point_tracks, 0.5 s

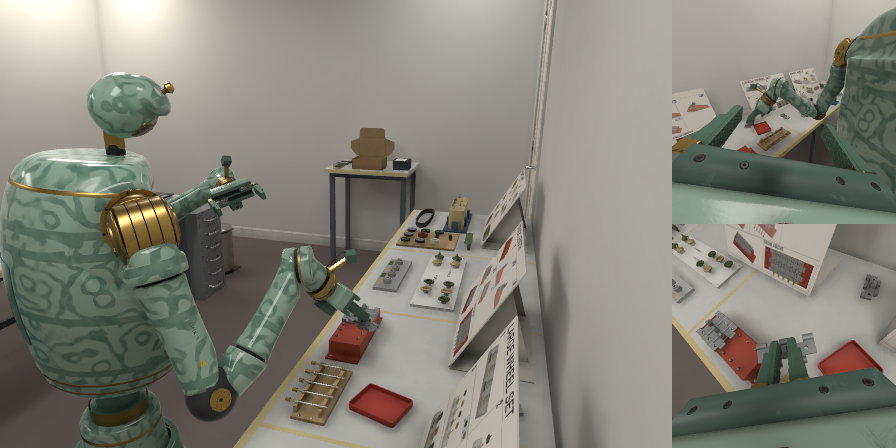R 57 203 1114, 63 56 54, 51 22 -83, 11. L -248 -55 1290, 43 32 -84, -88 36 -31, 110. Base. Camera 1469, -1 -96 -28
0: (326.0, 286.6, 1.050)
1: (356.4, 310.3, 1.127)
2: (364.0, 315.5, 1.101)
10: (228.6, 189.8, 1.391)
11: (216.3, 210.8, 1.270)
12: (263.0, 193.3, 1.310)
base: (0.000, 0.000, 0.000)

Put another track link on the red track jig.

0: (314.5, 286.8, 1.090)
1: (355.2, 298.7, 1.158)
2: (359.7, 301.1, 1.140)
10: (228.6, 189.8, 1.391)
11: (216.2, 210.7, 1.270)
12: (263.0, 193.3, 1.310)
